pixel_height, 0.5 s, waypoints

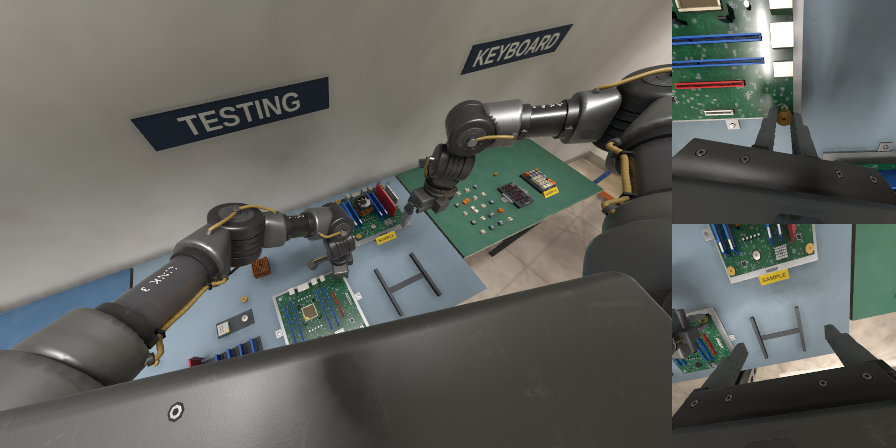R 251 545 382, 0 100 1, 91 0 41, 108. L 7 758 292, 0 100 0, -15 0 99, 20. Base. Camera 813, 0 84 55, 100 0 0

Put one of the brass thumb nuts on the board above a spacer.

R420215267499500500500 L336271046500500500480 B500500500
